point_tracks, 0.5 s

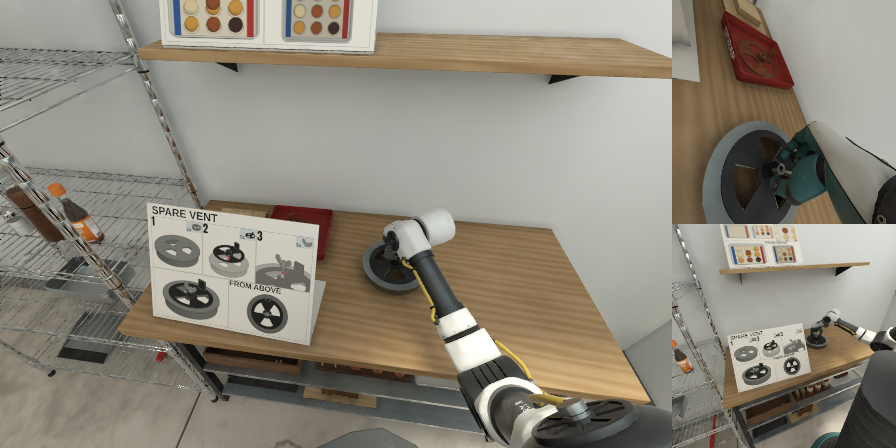R 168 83 829, 15 66 74, -52 -58 63, 16, tips 15 25 124, 15 69 125, 6 43 72, -10 40 64, -22 39 58. Base. Camera 702, 0 -73 -68
0: (394.5, 224.6, 0.741)
1: (398.8, 256.7, 0.818)
2: (390.6, 248.5, 0.840)
3: (0.015, 0.025, 0.124)
4: (0.015, 0.069, 0.125)
5: (0.006, 0.043, 0.072)
6: (-0.010, 0.040, 0.064)
7: (-0.022, 0.039, 0.058)
base: (0.000, 0.000, 0.000)

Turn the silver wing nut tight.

0: (398.8, 214.4, 0.709)
1: (399.4, 248.3, 0.790)
2: (393.4, 237.9, 0.813)
3: (0.015, 0.024, 0.124)
4: (0.015, 0.070, 0.125)
5: (0.006, 0.043, 0.074)
6: (-0.010, 0.040, 0.065)
7: (-0.021, 0.039, 0.059)
